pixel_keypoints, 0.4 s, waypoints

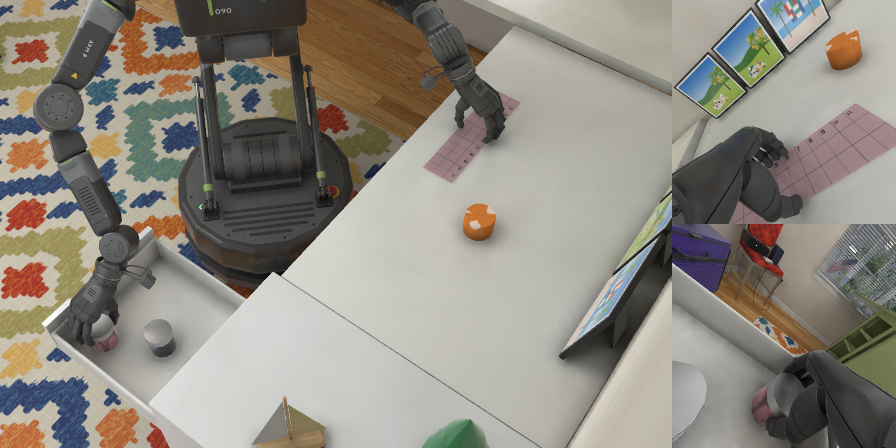R -521 237 1793, -6 66 75, -60 57 -55, 52, tips 15 12 124, 21 79 126, 4 80 126, -12 73 122, -27 75 109. L 319 -215 1862, 3 59 81, -80 -48 38, 58, tips 15 -10 124, 21 -82 125, 4 -84 125, -12 -78 122, -27 -80 109. Camera 2121, -1 -58 -81

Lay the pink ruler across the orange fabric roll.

R253597483272634482252659486t501519498i500488499m500492499r500500500l500500500 L644296493626344491649361494t501484498i500508499m500506499r500500500l500500500
